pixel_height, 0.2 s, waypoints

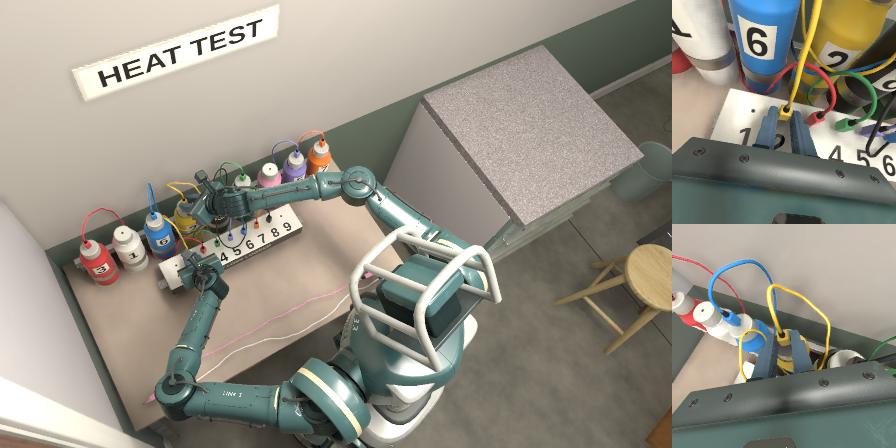R -211 1325 694, -67 67 32, 43 0 90, 19. L -201 1471 591, -40 66 63, 85 0 53, 19. Base. Camera 1545, 13 89 44, 99 -15 0

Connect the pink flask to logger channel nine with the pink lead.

R190202231499500498500 L192260088498500500500 B500500500
